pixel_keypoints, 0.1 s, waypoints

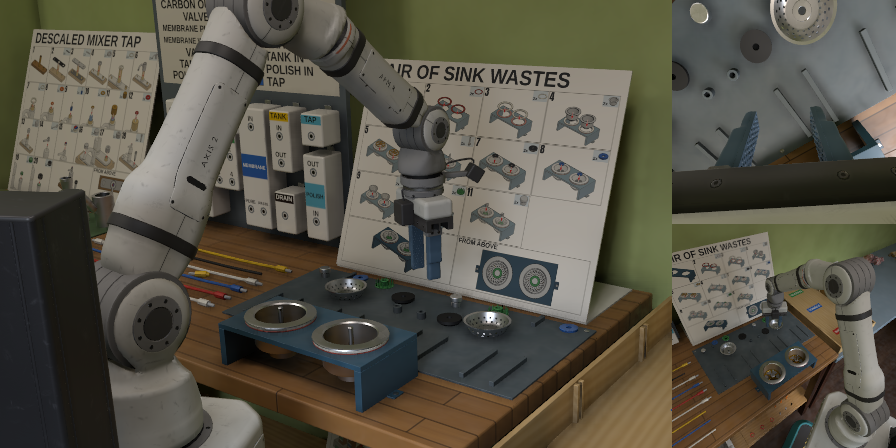R 143 67 1458, 6 96 29, 35 25 -90, 48. Camera 618, -5 -95 -29

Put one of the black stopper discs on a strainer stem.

R605467533599562532614582533
